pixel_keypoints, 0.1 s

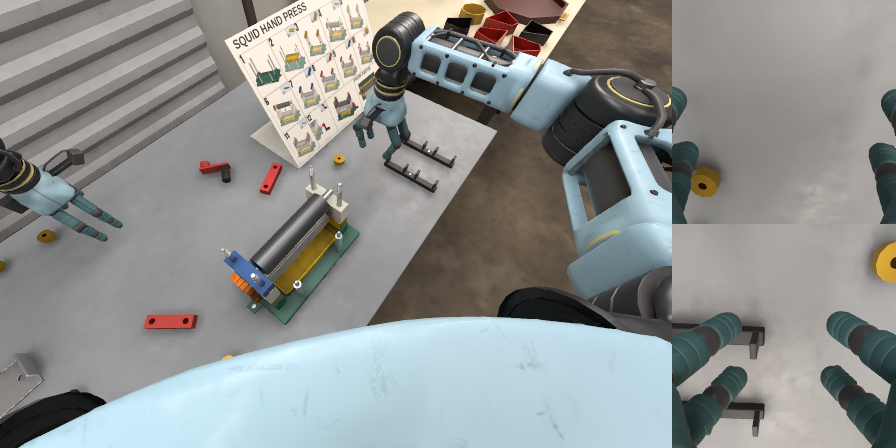R 102 -192 613, 0 47 88, -82 -50 27, 47, tips 18 -31 131, 19 32 131, -19 31 131, -19 -31 131. L -530 -21 547, -6 39 92, 83 54 -17, 108, tips 18 62 131, 19 -62 131, -19 -63 131, -19 63 131. Base. Camera 534, 0 -47 -88

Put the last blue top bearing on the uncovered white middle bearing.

R550312500554389498528370501t500499500i500500500m500500500r500500500 L165438426265486467211463437i500500500m500500500r500499500 B500500500
